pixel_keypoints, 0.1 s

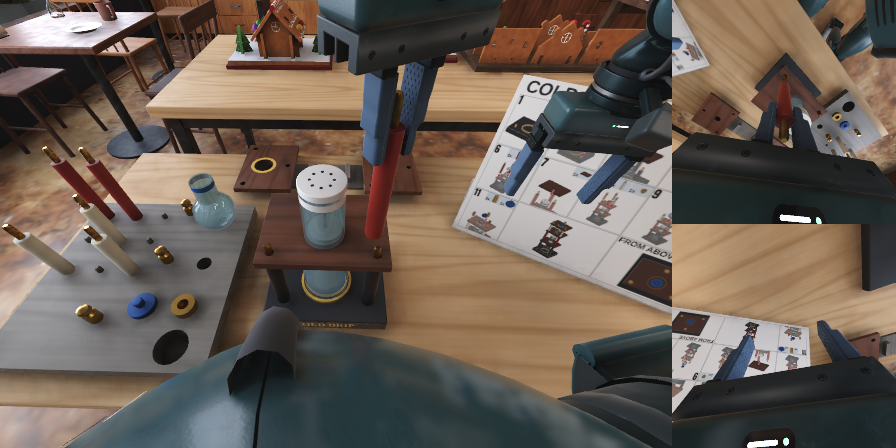R 296 -48 376, -1 66 75, -99 -12 9, 88. L 47 -71 240, -1 65 76, -86 38 -34, 21. Base. Head -11 49. Camera 1174, 0 -65 -76

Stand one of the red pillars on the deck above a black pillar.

R779318500 L597131500542405504575388497 B500500500
